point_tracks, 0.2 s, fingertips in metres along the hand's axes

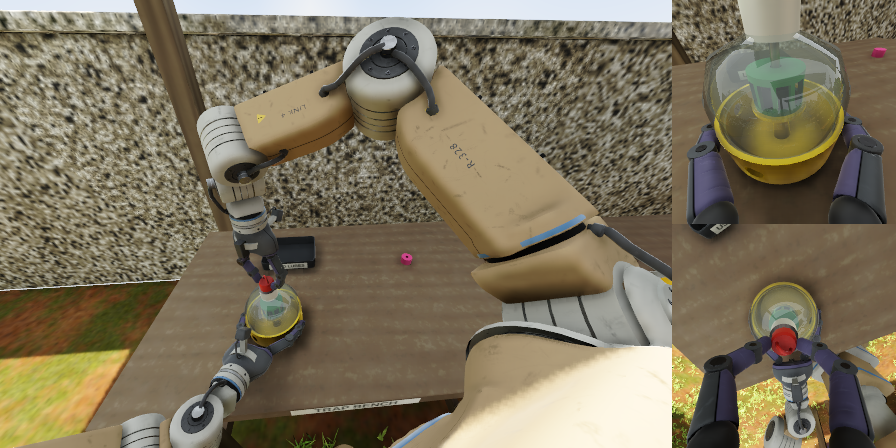R -151 122 482, 0 82 57, 91 23 -33, 26, tips 0 -22 145, 0 21 146. L -149 233 546, 22 -29 93, 97 14 -19, 126, tips 0 67 147, 0 -76 145. Base. Head -41 35. Camera 541, 0 -82 -58
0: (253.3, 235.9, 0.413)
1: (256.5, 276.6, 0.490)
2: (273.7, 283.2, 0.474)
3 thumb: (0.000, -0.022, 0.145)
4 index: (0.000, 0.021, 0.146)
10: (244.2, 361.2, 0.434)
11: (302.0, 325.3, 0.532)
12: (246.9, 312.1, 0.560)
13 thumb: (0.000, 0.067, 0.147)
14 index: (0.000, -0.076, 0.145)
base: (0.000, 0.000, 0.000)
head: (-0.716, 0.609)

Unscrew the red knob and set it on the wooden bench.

0: (253.4, 235.6, 0.413)
1: (257.8, 280.1, 0.481)
2: (272.5, 279.0, 0.483)
3 thumb: (0.000, -0.006, 0.139)
4 index: (0.000, -0.001, 0.137)
10: (244.1, 361.2, 0.434)
11: (298.9, 324.6, 0.533)
12: (249.6, 312.7, 0.558)
13 thumb: (0.000, 0.049, 0.150)
14 index: (0.000, -0.052, 0.152)
